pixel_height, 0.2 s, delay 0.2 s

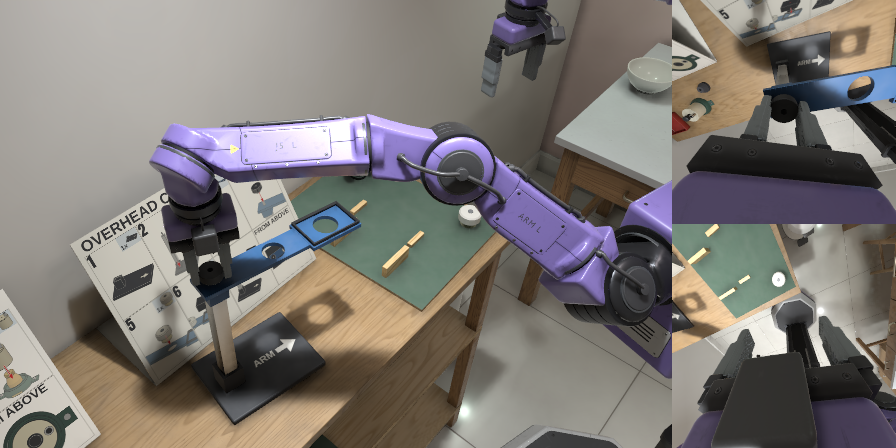R 324 640 1046, 0 100 0, 83 0 55, 94. L -184 715 640, 0 100 0, 95 0 31, 36. Camera 1024, 0 70 72, 100 0 0

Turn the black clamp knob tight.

R509079385 L209269309500535500464
